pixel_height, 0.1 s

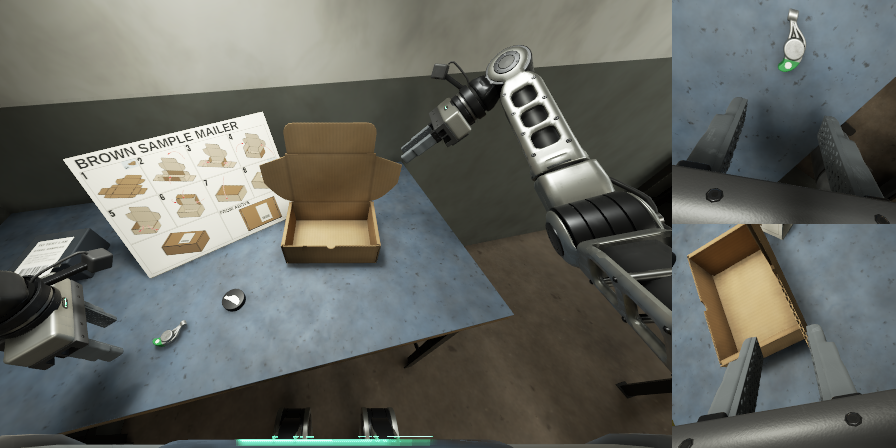R 164 276 460, -66 75 4, 21 13 97, 36. L -380 404 107, 2 100 3, 65 0 -76, 57. Base. Head 0 49. Camera 517, 0 75 66, 100 0 0

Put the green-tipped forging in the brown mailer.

R404143255506485505500 L107335113500500500500 B500500500 E501500
